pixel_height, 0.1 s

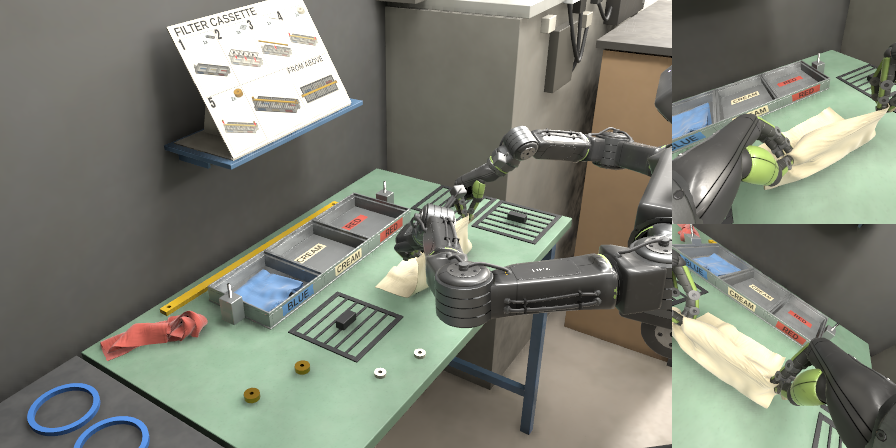R 289 803 1492, -11 98 -18, -87 -1 49, 0, tips 14 42 125, 26 46 124, 7 51 126, -10 43 56, -22 42 51. L 169 819 1334, 33 88 33, 71 -1 -70, 0, tips 17 -45 122, 24 -58 125, 7 -55 124, -10 -42 56, -22 -42 51. Base. Camera 915, -2 48 88, 100 5 0

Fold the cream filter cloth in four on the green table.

R472219102500500500500t504530486i494489495m498485491r500500500l500500501 L432260085500500500500t501480490i497512496m499510495r500501500l500500500 B500500500
